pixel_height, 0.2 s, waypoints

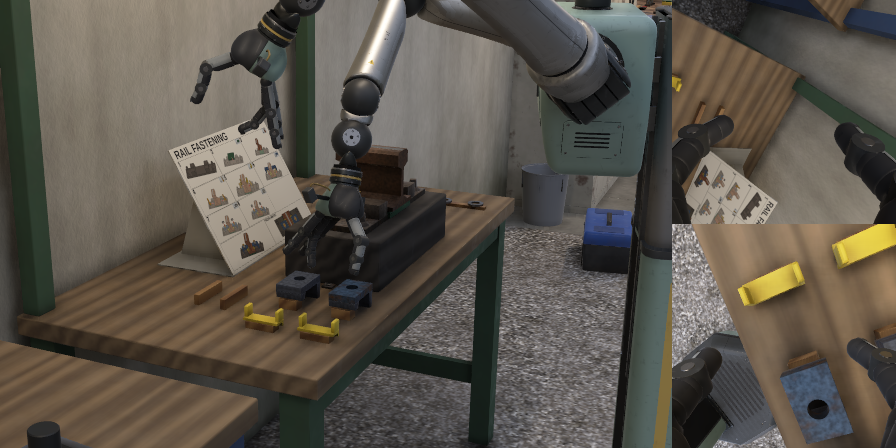R -3 626 1770, -15 94 -31, -73 11 67, 89, tips 0 -54 145, 23 101 131, 0 53 147, -23 103 129. L -184 312 1625, -56 82 8, -83 -56 -6, 72, tips 0 46 145, 23 -102 130, 0 -44 147, -23 -102 129. Base. Camera 752, 0 30 95, 100 0 0

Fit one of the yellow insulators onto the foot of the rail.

R330269117496484508501t500499500i500502499m500500500r500500500 L222109440500500500500t500499500i500498499m500500500r500500500 B500500500
